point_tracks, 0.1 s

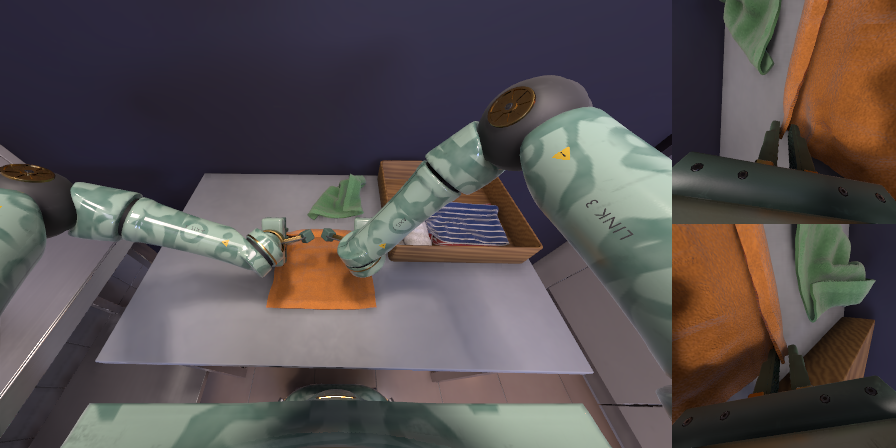R 86 30 629, 18 -12 98, 0 -99 -12, 14. L -146 29 630, 0 -12 99, -1 99 12, 13. Base. Head 0 52. Camera 1339, 0 -62 -79
0: (363.1, 242.2, 0.512)
1: (365.4, 239.6, 0.631)
2: (365.6, 227.7, 0.627)
10: (271.1, 242.2, 0.511)
11: (283.3, 239.2, 0.632)
12: (283.0, 227.5, 0.628)
base: (0.000, 0.000, 0.000)
head: (0.000, 0.908)

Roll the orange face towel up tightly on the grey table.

0: (363.0, 242.7, 0.506)
1: (365.3, 241.2, 0.625)
2: (365.5, 229.1, 0.622)
10: (270.7, 243.3, 0.506)
11: (282.8, 241.3, 0.627)
12: (282.6, 229.4, 0.623)
head: (0.002, 0.907)
